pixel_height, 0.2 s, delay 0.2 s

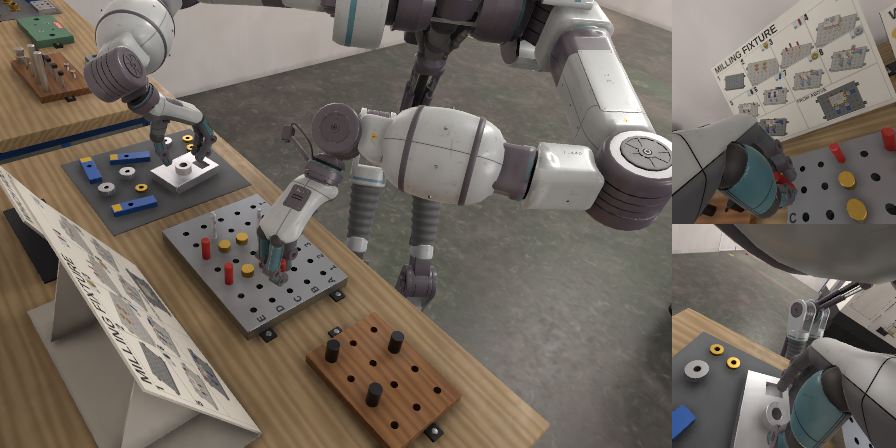R -267 687 1005, 1 100 1, 84 -2 54, 48, tips 21 24 153, 34 92 155, 9 92 154. L -19 657 649, 0 100 -5, 50 4 86, 4, tips 22 -45 153, 34 -68 155, 9 -71 155. Camera 755, 7 64 76, 99 -12 0

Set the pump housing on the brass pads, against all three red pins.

R181154068500500500501t500500500i500500500m500499500 L260266071500528501496t501490497i499505498m500506498
